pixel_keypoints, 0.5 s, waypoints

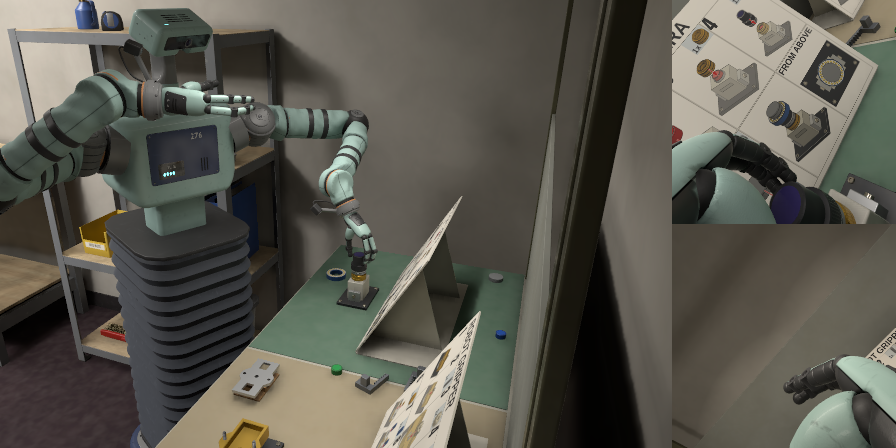R -182 -227 925, 69 -31 65, 71 46 -53, 81, tips 13 -10 103, 18 89 104, 3 90 105. L 60 86 1410, -2 92 38, -73 -27 62, 44, tips 13 -11 105, 20 -67 106, 6 -68 106. Base. Camera 1589, 0 -92 -38

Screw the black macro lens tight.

R333322499378291499413319499 L523484498513547484532547513t499494500i500507500m500507500 B500500500
